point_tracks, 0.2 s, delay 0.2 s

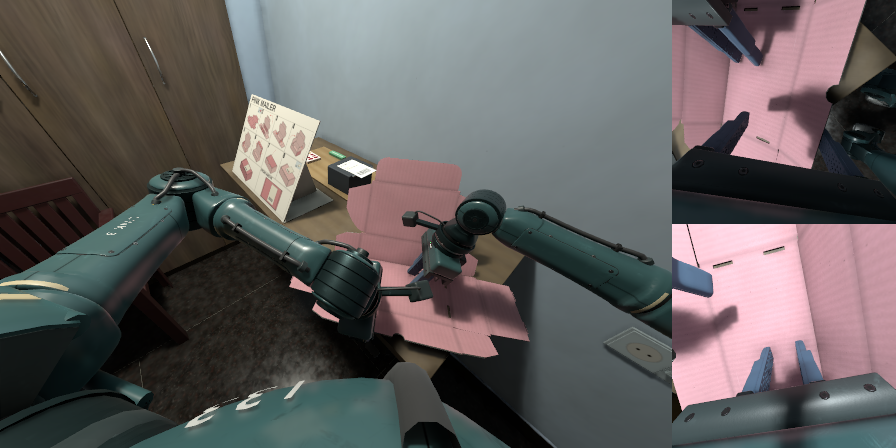R 176 122 505, -28 68 68, 24 -64 73, 32. L 66 156 433, 27 43 86, -22 90 -38, 93. Base. Camera 439, 0 -76 -65
0: (445.8, 244.3, 0.424)
1: (413.2, 286.8, 0.486)
2: (412.7, 267.9, 0.524)
10: (358.3, 294.3, 0.329)
11: (364.4, 335.8, 0.411)
12: (373.8, 275.1, 0.454)
base: (0.000, 0.000, 0.000)

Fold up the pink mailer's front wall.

0: (444.0, 247.7, 0.430)
1: (412.3, 289.6, 0.491)
2: (411.8, 270.7, 0.530)
10: (363.5, 265.8, 0.333)
11: (368.9, 311.6, 0.411)
12: (375.6, 265.0, 0.453)
